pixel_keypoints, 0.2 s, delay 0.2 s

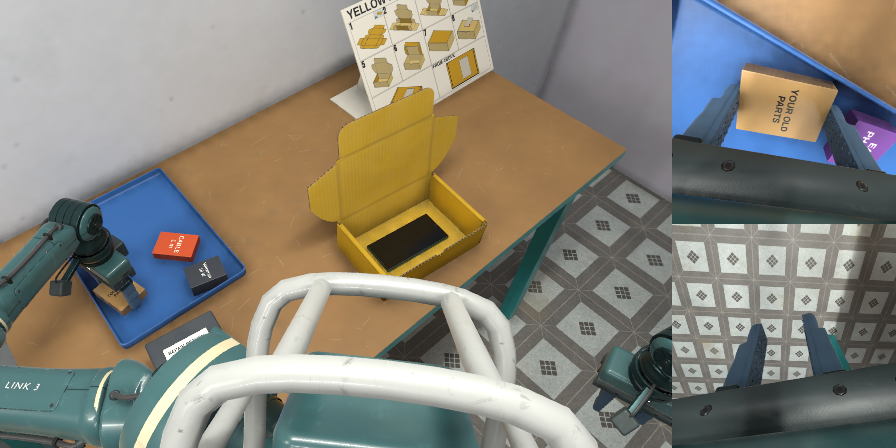R 410 274 784, 1 61 79, -83 -43 35, 35. L -407 122 999, -1 62 79, -82 -45 35, 78. Base. Camera 879, -1 -63 -78

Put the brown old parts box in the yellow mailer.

R814730500 L260501438266545444301583443 B500500500
